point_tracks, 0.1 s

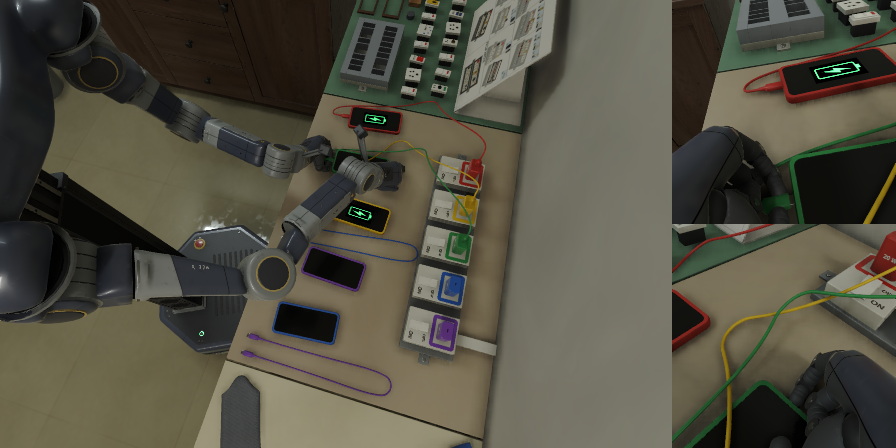R 119 -144 1036, -17 -5 98, 98 -10 17, 16, tips 19 30 103, 16 77 108, 6 45 63, -10 43 56, -22 41 51. L -13 -175 1059, 48 37 79, -6 92 -39, 0, tips 13 -38 104, 19 -58 107, 7 -45 62, -10 -43 56, -22 -42 51. Base. Camera 920, -4 -36 -93
0: (391.4, 167.6, 0.917)
1: (371.4, 172.1, 1.033)
2: (383.7, 171.2, 1.038)
3: (0.019, 0.030, 0.103)
4: (0.016, 0.077, 0.108)
5: (0.006, 0.045, 0.063)
6: (-0.010, 0.043, 0.056)
7: (-0.022, 0.041, 0.051)
10: (307.7, 138.7, 0.964)
11: (330.3, 164.7, 1.055)
12: (330.8, 158.7, 1.063)
13: (0.013, -0.038, 0.104)
14: (0.019, -0.058, 0.107)
15: (0.007, -0.045, 0.062)
16: (-0.010, -0.043, 0.056)
17: (-0.022, -0.042, 0.051)
base: (0.000, 0.000, 0.000)

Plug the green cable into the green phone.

0: (388.3, 168.4, 0.929)
1: (370.7, 173.0, 1.045)
2: (377.8, 172.4, 1.049)
3: (0.017, 0.031, 0.105)
4: (0.018, 0.062, 0.105)
5: (0.006, 0.045, 0.062)
10: (310.1, 139.5, 0.965)
11: (332.6, 165.7, 1.055)
12: (333.1, 159.7, 1.063)
13: (0.019, -0.052, 0.096)
14: (0.022, -0.042, 0.097)
15: (0.007, -0.044, 0.065)
16: (-0.010, -0.042, 0.058)
17: (-0.022, -0.041, 0.052)
